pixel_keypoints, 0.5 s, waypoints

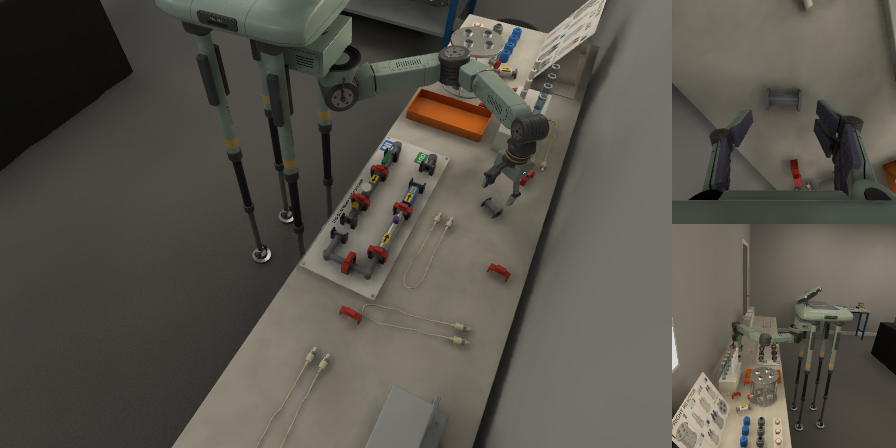R 493 -98 1290, 0 59 81, -51 -69 50, 79. Base. Camera 1080, -1 -59 -81

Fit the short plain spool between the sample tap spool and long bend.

R670422524669478522647446522
